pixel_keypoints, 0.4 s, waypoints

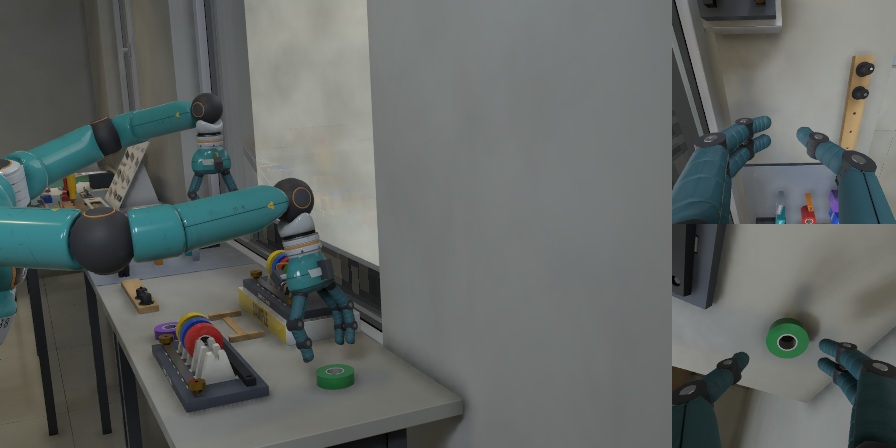R -15 190 1278, 24 97 3, 61 -17 77, 77, tips 0 -48 146, 12 46 147, -12 46 147. L -281 -32 1862, 5 98 19, -95 11 -30, 28, tips 0 23 145, 12 -22 147, -12 -22 147. Base. Camera 487, -6 -98 -18

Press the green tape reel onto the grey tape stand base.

R474575502471697500510670503t500501500i500500500m500500500 L375402500370479500387476499t500500499i500500500m500500500 B500500500
